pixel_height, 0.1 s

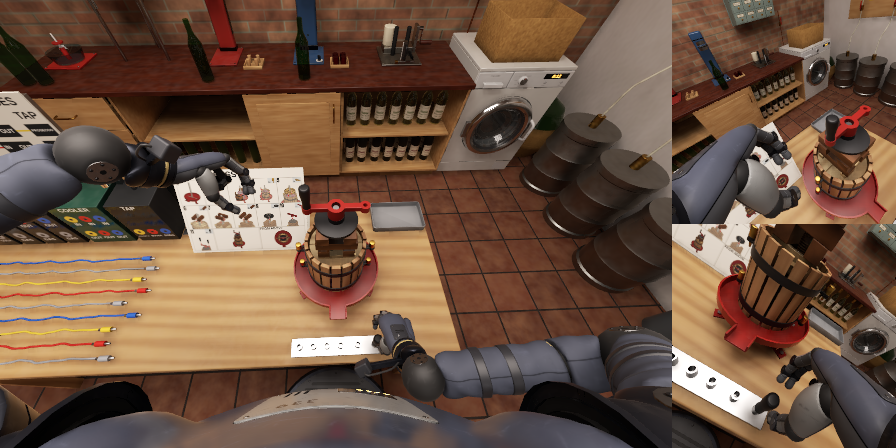R 116 716 141, -9 100 0, -4 0 100, 38, tips 15 20 125, 24 73 125, 6 73 125, -10 41 66, -22 39 60. L -189 390 335, 40 91 -11, -27 0 -96, 37, tips 15 -21 124, 23 -72 125, 6 -73 125, -10 -40 66, -22 -39 60. Base. Head 0 55. Camera 831, 0 82 57, 100 0 0

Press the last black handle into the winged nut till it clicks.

R379336115500500500500t500500500i500500500m500500500r500500500l500500501 L240197442500500500501t500500500m500500500r500500499l500500500 B500500500
